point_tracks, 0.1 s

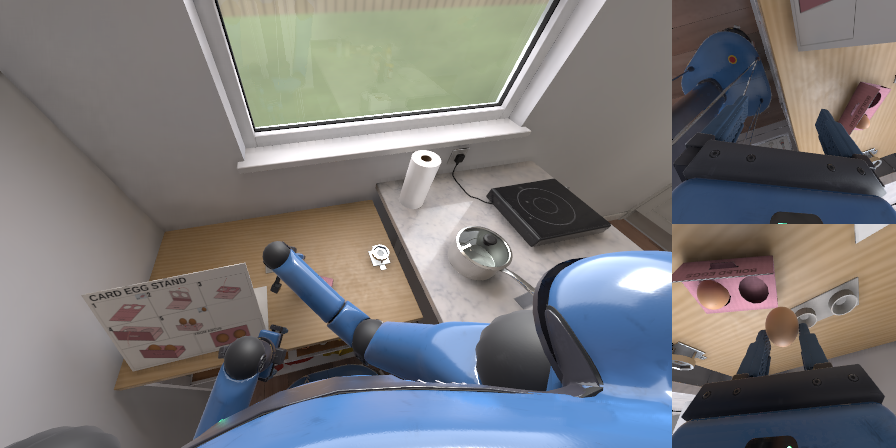R -148 147 815, 5 28 96, -99 -9 7, 41. L -169 361 641, 4 44 90, 21 -88 43, 94. Base. Camera 1665, 0 -62 -78
0: (286.0, 259.2, 0.700)
1: (302.6, 264.3, 0.813)
2: (286.3, 262.6, 0.818)
10: (261.9, 352.2, 0.534)
11: (282.2, 327.6, 0.665)
12: (269.3, 372.3, 0.617)
base: (0.000, 0.000, 0.000)

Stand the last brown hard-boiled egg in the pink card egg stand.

0: (292.6, 264.8, 0.702)
1: (308.9, 270.1, 0.812)
2: (294.1, 266.8, 0.820)
10: (262.0, 352.2, 0.533)
11: (282.3, 327.7, 0.665)
12: (269.4, 372.3, 0.617)
